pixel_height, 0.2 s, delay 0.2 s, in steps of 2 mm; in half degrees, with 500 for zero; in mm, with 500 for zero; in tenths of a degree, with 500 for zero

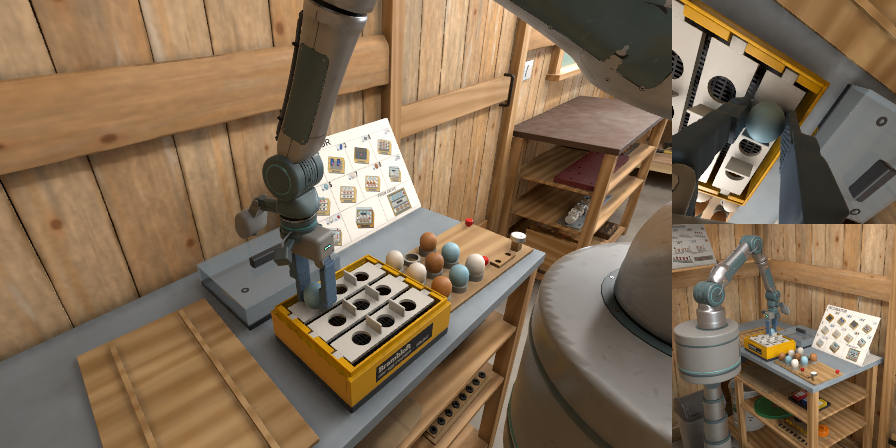R -78 479 590, 0 100 0, -81 1 59, 41. Base. Camera 1420, -2 49 87, 100 5 0

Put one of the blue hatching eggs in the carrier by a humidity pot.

R306293470500500500515 B500500500
